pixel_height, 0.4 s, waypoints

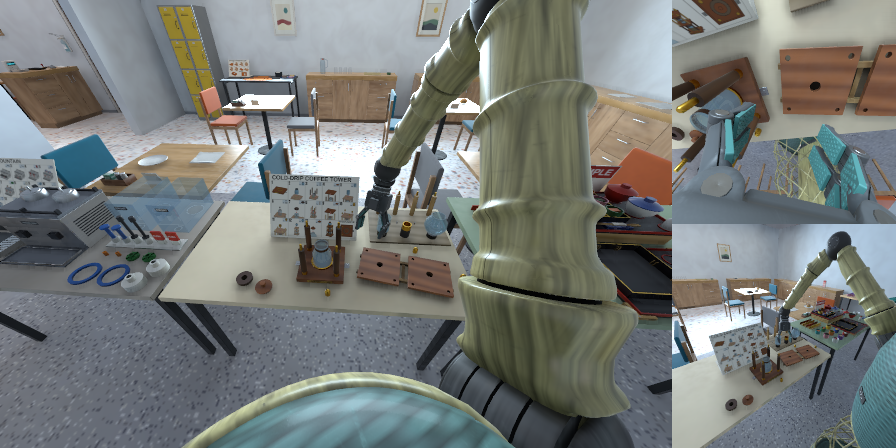R 130 568 625, -18 95 -27, 84 0 -54, 80. Base. Head -27 41. Camera 772, 0 65 76, 100 0 0

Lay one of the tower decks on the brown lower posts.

R391253110460468518500 B500500500
